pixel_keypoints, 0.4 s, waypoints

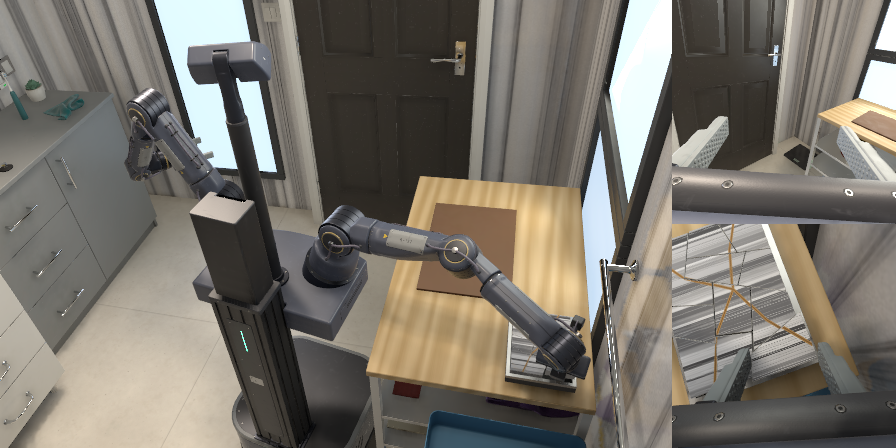R 558 353 1407, 33 38 86, 85 26 -45, 66. L -447 -257 1921, 86 -34 38, 51 49 -71, 110. Base. Camera 2060, -10 -76 -64

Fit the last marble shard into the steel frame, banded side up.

R723699504707704502739721505 L333401500374397500361374500 B500500500
